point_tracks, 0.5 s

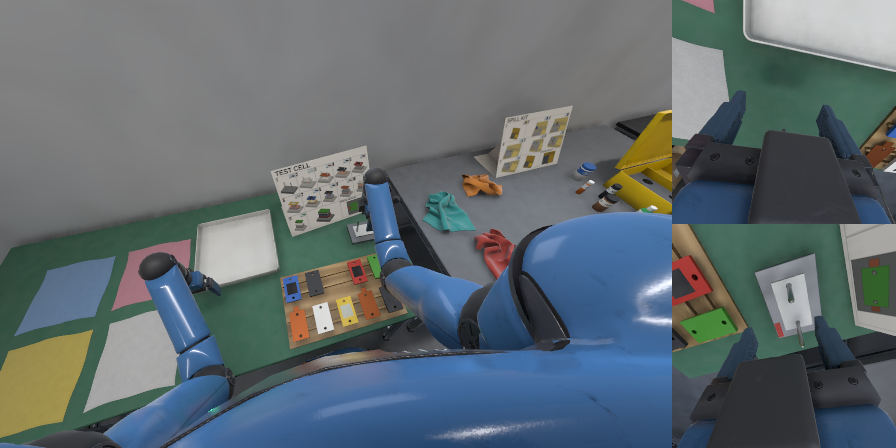R 128 -16 909, 0 58 81, -15 -80 58, 76. L -450 239 751, 0 58 81, 96 -23 17, 94. Base. Head -17 54. Camera 1657, 0 -58 -81
0: (370.2, 199.4, 0.812)
1: (369.3, 228.7, 0.882)
2: (363.9, 210.0, 0.937)
10: (180.6, 281.0, 0.653)
11: (218.4, 289.4, 0.760)
12: (182.4, 299.2, 0.741)
base: (0.000, 0.000, 0.000)
head: (-0.302, 0.951)

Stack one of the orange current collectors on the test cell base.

0: (371.7, 215.5, 0.769)
1: (366.1, 245.0, 0.840)
2: (368.9, 224.5, 0.894)
10: (180.5, 281.1, 0.652)
11: (218.4, 289.5, 0.760)
12: (182.3, 299.2, 0.741)
head: (-0.303, 0.951)
